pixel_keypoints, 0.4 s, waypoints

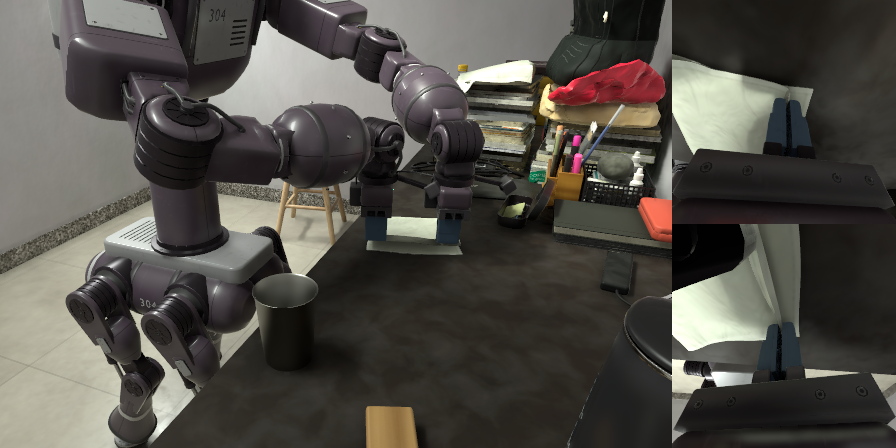R 73 16 927, 0 91 42, -9 41 -91, 2. L 203 20 922, 0 91 41, -7 41 -91, 2. Camera 1172, 0 -91 -41

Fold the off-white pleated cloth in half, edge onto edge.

R539427497539511510537528485 L616431497611533484608515510
